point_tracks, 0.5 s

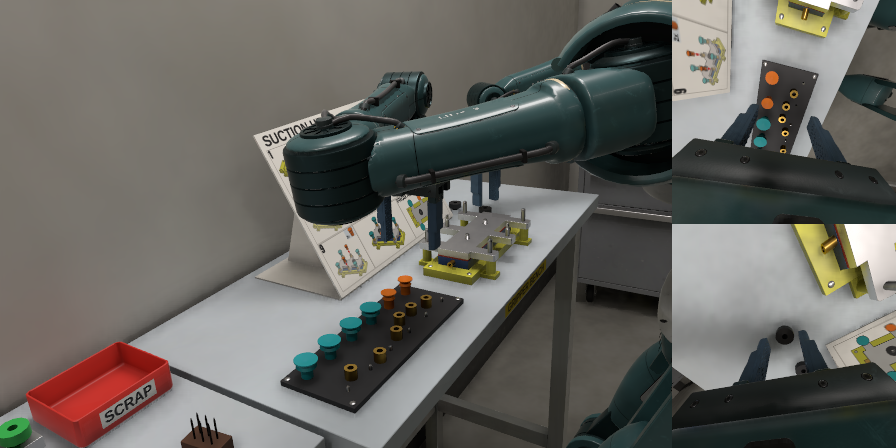R 319 -57 1302, 8 93 35, -81 27 -52, 41. L 110 18 907, 8 93 35, 82 14 -56, 69. Base. Camera 468, -8 -93 -35
0: (484.8, 140.9, 1.260)
1: (494.4, 192.7, 1.318)
2: (474.9, 199.7, 1.286)
10: (405.8, 156.7, 0.865)
11: (436.3, 240.0, 0.882)
12: (383.2, 230.8, 0.932)
base: (0.000, 0.000, 0.000)

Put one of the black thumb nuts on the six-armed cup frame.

0: (484.2, 150.5, 1.267)
1: (493.8, 201.6, 1.325)
2: (474.3, 208.8, 1.293)
10: (406.0, 156.7, 0.865)
11: (436.4, 239.9, 0.883)
12: (383.3, 230.7, 0.932)
